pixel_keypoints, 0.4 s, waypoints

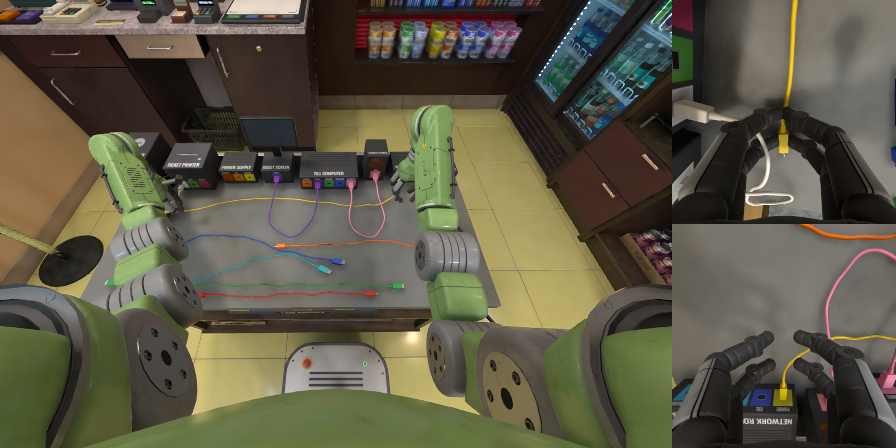R 222 -94 770, 0 54 84, -100 4 -3, 21, tips 18 -18 147, 18 19 147, -18 19 147, -18 -18 147. L -535 -45 801, -1 53 85, 28 81 -51, 0, tips 19 3 146, 18 -6 147, -18 -11 145, -18 11 145. Base. Head 0 58. Camera 673, 0 -53 -85

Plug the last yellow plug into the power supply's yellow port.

R578413500574454500562455500t500500500i500500500m500501500r500500500 L315433472338475475340467476t500469478i500544464m500541471r500460472 B500500500 E499500
